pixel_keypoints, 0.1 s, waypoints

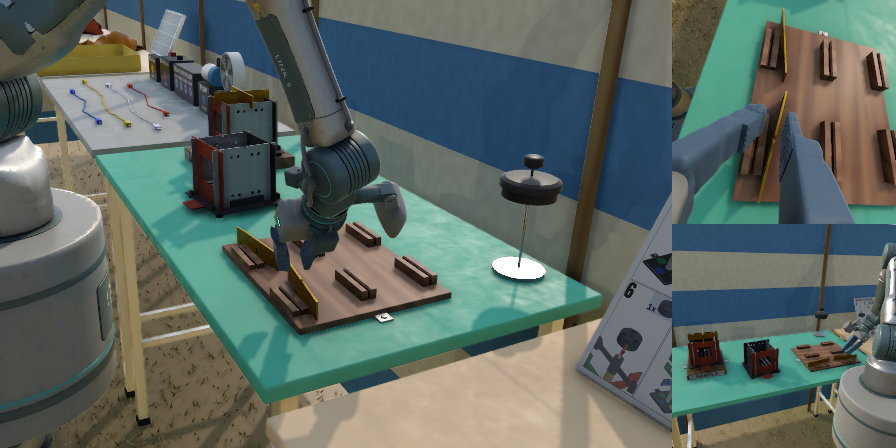R -52 53 1063, -23 50 83, 94 -11 33, 22. Camera 1369, 3 -93 -37

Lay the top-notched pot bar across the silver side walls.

R482505506
